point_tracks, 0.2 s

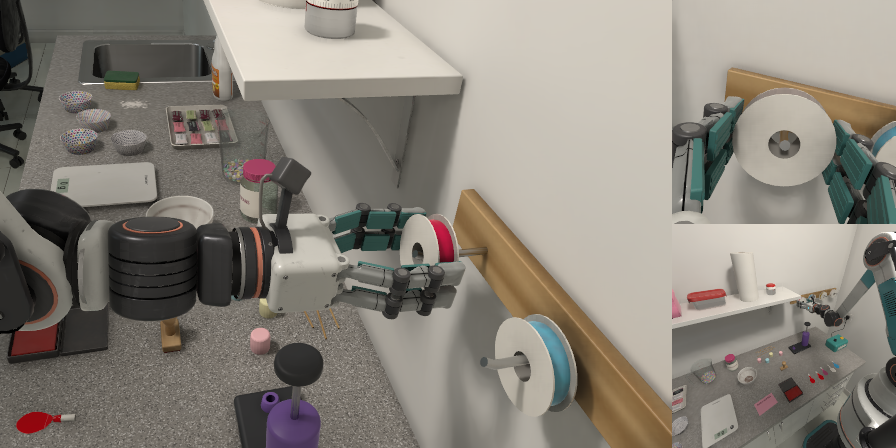R 85 31 576, 94 -2 34, 29 57 -77, 77. Camera 738, 9 -82 -57
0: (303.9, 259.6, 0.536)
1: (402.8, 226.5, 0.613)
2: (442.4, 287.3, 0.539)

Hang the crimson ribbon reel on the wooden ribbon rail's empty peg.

0: (324.4, 259.3, 0.543)
1: (420.0, 227.1, 0.620)
2: (460.3, 285.8, 0.547)
